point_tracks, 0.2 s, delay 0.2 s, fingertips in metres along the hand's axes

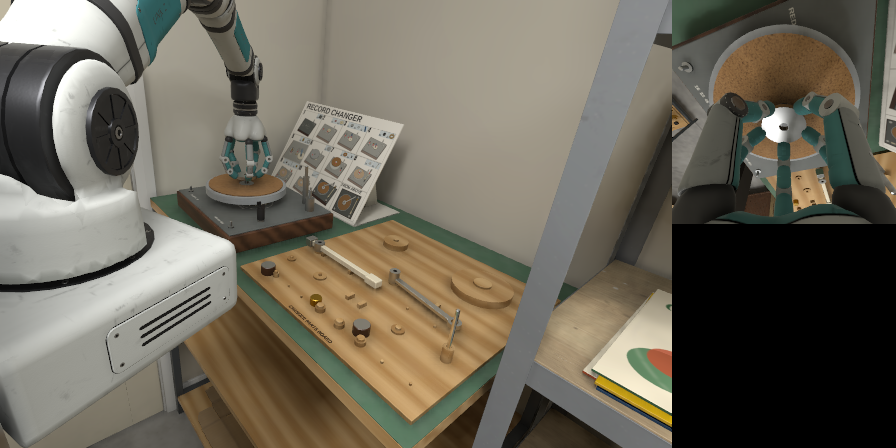R -237 -137 1031, -8 91 41, 84 28 -47, 47, tips 0 -31 146, 31 -11 146, 19 25 146, -19 26 146, -31 -10 146. Base. Camera 436, 8 -91 -41
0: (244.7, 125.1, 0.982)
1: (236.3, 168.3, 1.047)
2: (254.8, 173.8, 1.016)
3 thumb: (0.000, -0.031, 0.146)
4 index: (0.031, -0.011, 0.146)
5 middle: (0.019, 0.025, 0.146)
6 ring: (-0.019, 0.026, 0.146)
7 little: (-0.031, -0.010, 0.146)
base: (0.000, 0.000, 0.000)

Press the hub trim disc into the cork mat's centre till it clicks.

0: (244.7, 128.3, 0.986)
1: (238.3, 171.8, 1.047)
2: (252.7, 176.2, 1.023)
3 thumb: (0.000, -0.022, 0.142)
4 index: (0.015, -0.006, 0.140)
5 middle: (0.010, 0.014, 0.140)
6 ring: (-0.009, 0.015, 0.141)
7 little: (-0.015, -0.007, 0.139)
